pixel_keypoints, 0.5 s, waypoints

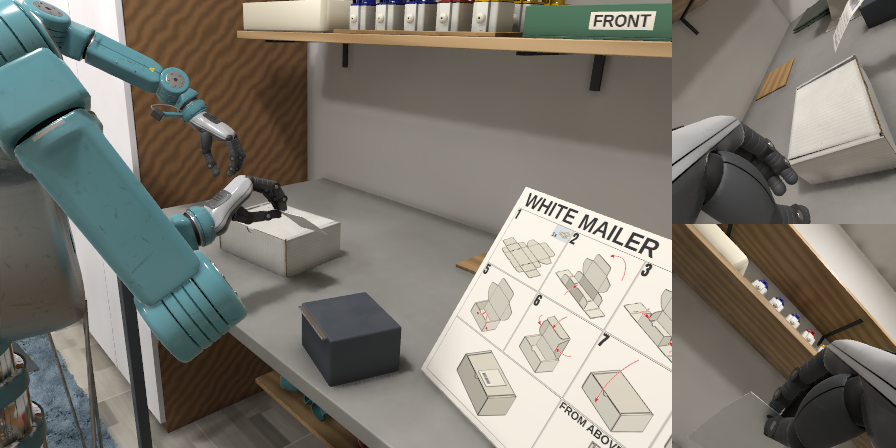R -105 -26 976, 72 23 66, 35 -94 -6, 0, tips 15 40 124, 22 51 123, 5 54 123. L -263 -125 1292, 7 95 31, -97 0 23, 21, tips 15 -29 124, 21 -65 126, 4 -65 125. Base. Camera 1269, 2 -94 -33

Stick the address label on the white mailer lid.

R391421622436452622439438623t501505499i500497499m500499499 L380342500378419500396419499t500500500i501500500m500500500
